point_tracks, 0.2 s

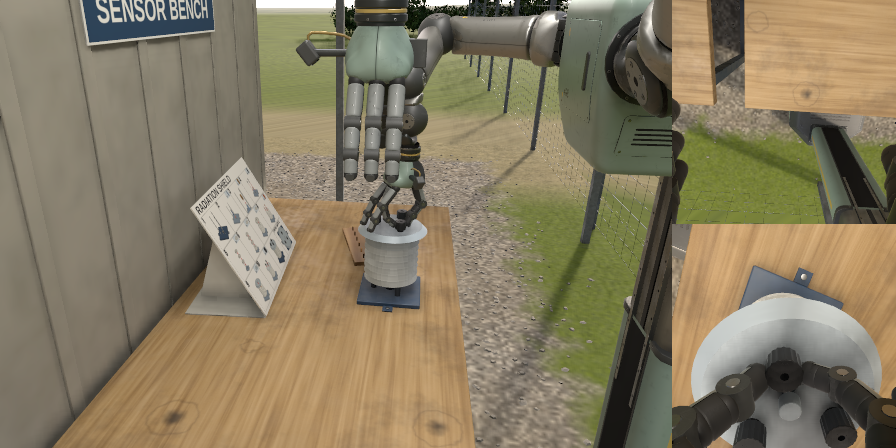R 148 -8 1225, -4 93 36, -95 8 -30, 17, tips 0 -18 144, 23 82 144, 0 17 145, -23 81 144. L 51 -90 659, 0 93 38, 16 -37 91, 126, tips 0 76 145, 23 -74 147, 0 -74 147, -23 -74 147. Base. Camera 660, 0 -93 -38
0: (404.2, 169.0, 1.182)
1: (406.9, 219.0, 1.231)
2: (392.3, 220.1, 1.220)
3: (0.000, -0.018, 0.144)
4: (0.023, 0.082, 0.144)
5: (0.000, 0.017, 0.145)
6: (-0.023, 0.081, 0.144)
10: (378.9, 47.9, 0.613)
11: (381.1, 136.4, 0.725)
12: (370.3, 166.2, 0.592)
13: (0.000, 0.076, 0.145)
14: (0.023, -0.074, 0.147)
15: (0.000, -0.074, 0.147)
16: (-0.023, -0.074, 0.147)
base: (0.000, 0.000, 0.000)

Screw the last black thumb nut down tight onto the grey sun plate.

0: (404.9, 168.9, 1.179)
1: (404.3, 219.3, 1.225)
2: (395.6, 220.0, 1.218)
3: (0.000, 0.016, 0.123)
4: (0.023, 0.079, 0.144)
5: (0.000, -0.030, 0.111)
6: (-0.023, 0.080, 0.144)
10: (379.6, 48.0, 0.613)
11: (381.6, 136.6, 0.725)
12: (370.9, 166.4, 0.592)
base: (0.000, 0.000, 0.001)
